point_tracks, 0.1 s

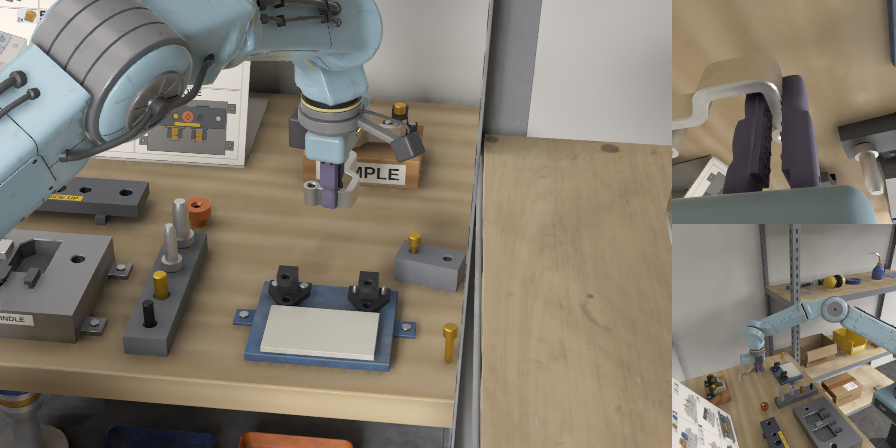R -5 -33 1222, -1 84 55, -30 52 -80, 7. Camera 719, 1 -84 -55
0: (330.6, 94.1, 1.157)
1: (334.1, 187.0, 1.233)
2: (326.4, 199.4, 1.211)

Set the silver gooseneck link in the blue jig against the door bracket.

0: (318.9, 98.6, 1.119)
1: (324.9, 196.6, 1.191)
2: (313.4, 204.5, 1.178)
